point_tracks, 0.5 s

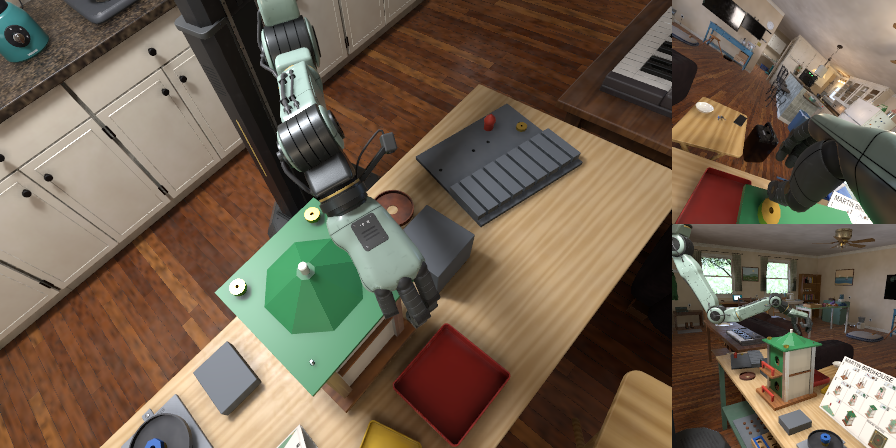R 104 103 585, 30 67 68, 41 56 -72, 33, tips 22 32 149, 31 83 150, 9 84 150, -13 49 80. Base. Camera 915, -18 -50 -85
0: (389.3, 241.6, 0.503)
1: (396.7, 281.9, 0.604)
2: (416.3, 306.7, 0.566)
3: (0.022, 0.032, 0.149)
4: (0.031, 0.083, 0.150)
5: (0.009, 0.084, 0.150)
6: (-0.013, 0.049, 0.080)
base: (0.000, 0.000, 0.000)

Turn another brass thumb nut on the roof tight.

0: (367.9, 229.4, 0.520)
1: (378.1, 270.1, 0.622)
2: (397.5, 295.4, 0.580)
3: (0.019, 0.027, 0.149)
4: (0.031, 0.084, 0.150)
6: (-0.014, 0.048, 0.079)
